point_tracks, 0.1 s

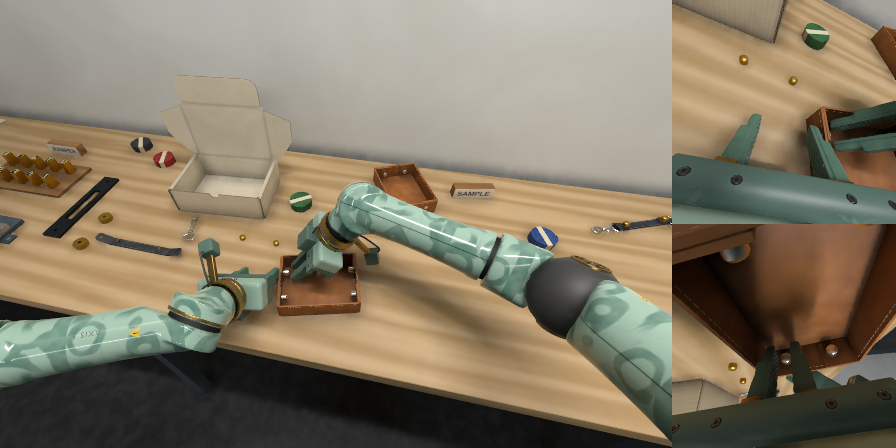R -76 91 619, -57 57 60, 5 75 -66, 16. L -152 98 616, 17 -15 97, 99 -1 -17, 54. Base. Head 0 48. Camera 1330, 0 -67 -74
0: (330.3, 236.2, 0.547)
1: (297.1, 261.4, 0.631)
2: (296.4, 276.6, 0.607)
10: (227.7, 295.5, 0.499)
11: (276.0, 273.1, 0.610)
12: (240.9, 272.4, 0.622)
base: (0.000, 0.000, 0.000)
head: (-0.001, 0.838)

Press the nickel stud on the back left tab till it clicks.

0: (342.5, 230.8, 0.530)
1: (307.0, 257.9, 0.614)
2: (306.9, 273.4, 0.590)
10: (223.7, 291.0, 0.487)
11: (273.3, 268.8, 0.598)
12: (237.5, 268.4, 0.610)
